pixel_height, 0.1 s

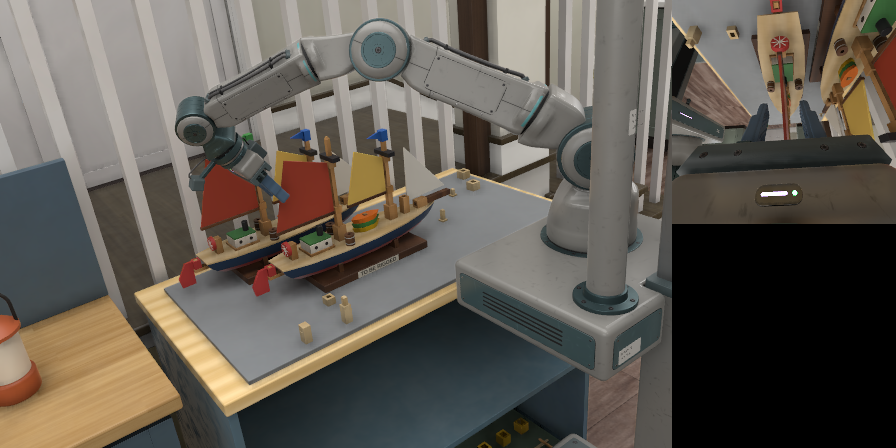R -183 468 1193, 48 82 32, -55 0 83, 41. Base. Camera 703, -6 42 91, 99 13 0

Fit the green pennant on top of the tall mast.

R271165292500502501500 B500500500
